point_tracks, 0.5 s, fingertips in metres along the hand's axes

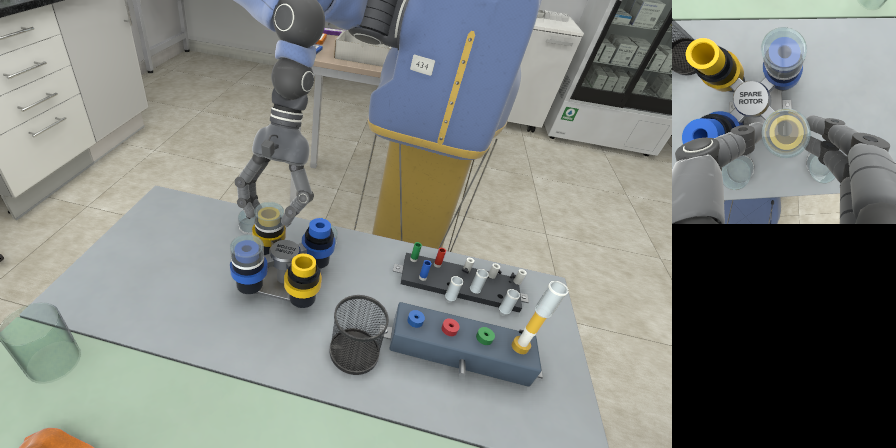R -132 -25 840, -20 92 34, -94 -28 20, 50, tips 0 -36 175, 15 37 177, -15 37 177. Base. Camera 1549, 9 -76 -64
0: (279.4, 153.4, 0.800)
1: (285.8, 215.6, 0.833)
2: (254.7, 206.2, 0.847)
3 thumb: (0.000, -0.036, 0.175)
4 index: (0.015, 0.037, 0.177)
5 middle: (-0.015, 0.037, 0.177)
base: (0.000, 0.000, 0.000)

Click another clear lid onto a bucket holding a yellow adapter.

0: (278.4, 150.7, 0.794)
1: (282.0, 212.2, 0.830)
2: (257.3, 204.9, 0.841)
3 thumb: (0.000, -0.013, 0.169)
4 index: (0.015, 0.017, 0.173)
5 middle: (-0.015, 0.016, 0.173)
